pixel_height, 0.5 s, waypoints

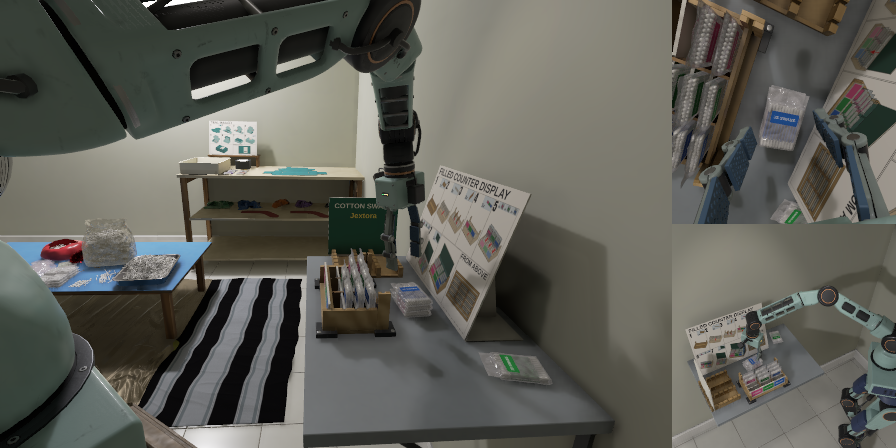R 161 278 714, 14 99 4, 75 -13 65, 72. Base. Camera 400, 1 28 96, 100 -3 0

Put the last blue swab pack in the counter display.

R409268083503558519500 B500500500
